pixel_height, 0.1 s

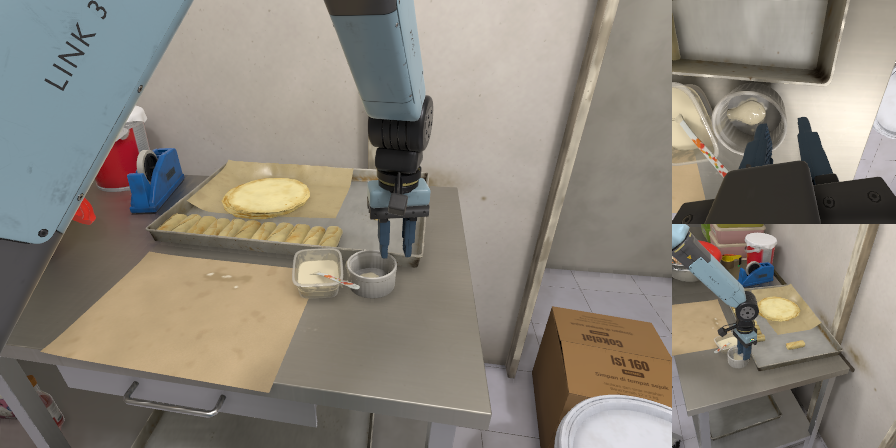R 90 393 589, 0 100 0, 100 0 4, 30. Camera 471, -2 50 87, 100 4 0

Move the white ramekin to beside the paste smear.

R394248075500500500497
